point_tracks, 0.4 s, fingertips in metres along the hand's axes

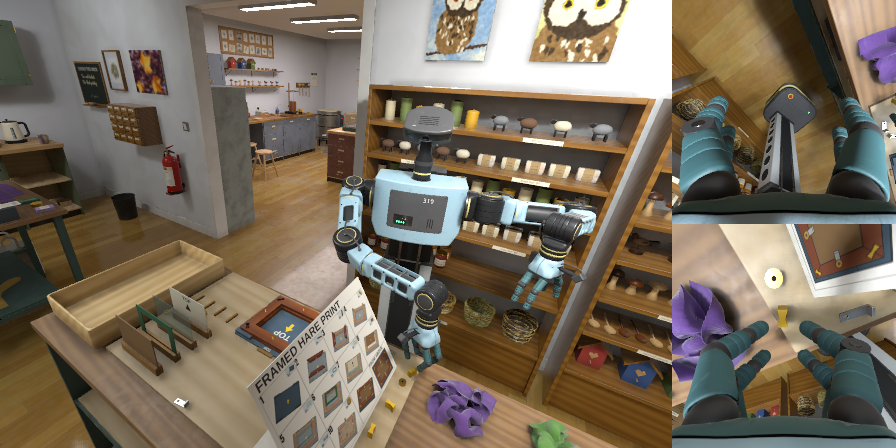R 236 385 899, -4 91 42, -51 -38 77, 31, tips 19 -23 131, 19 24 131, -19 24 131, -19 -24 131. L 575 207 905, -4 90 43, -90 15 -41, 112, tips 19 66 131, 19 -66 131, -19 -66 131, -19 66 131. Base. Camera 787, 4 -91 -42
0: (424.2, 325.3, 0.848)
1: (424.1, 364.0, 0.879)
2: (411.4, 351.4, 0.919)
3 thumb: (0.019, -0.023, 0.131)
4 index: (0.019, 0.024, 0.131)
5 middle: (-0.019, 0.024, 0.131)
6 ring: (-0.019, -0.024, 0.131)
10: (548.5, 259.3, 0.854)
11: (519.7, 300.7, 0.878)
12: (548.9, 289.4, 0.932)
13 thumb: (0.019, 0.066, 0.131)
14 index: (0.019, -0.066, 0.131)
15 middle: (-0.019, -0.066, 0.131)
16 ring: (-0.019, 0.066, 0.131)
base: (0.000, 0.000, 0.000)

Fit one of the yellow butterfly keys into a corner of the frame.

0: (422.8, 334.3, 0.860)
1: (421.3, 370.6, 0.896)
2: (411.6, 360.7, 0.926)
3 thumb: (0.019, -0.018, 0.131)
4 index: (0.019, 0.019, 0.131)
5 middle: (-0.019, 0.019, 0.131)
6 ring: (-0.019, -0.019, 0.131)
10: (548.4, 259.3, 0.854)
11: (519.7, 300.8, 0.878)
12: (548.9, 289.5, 0.932)
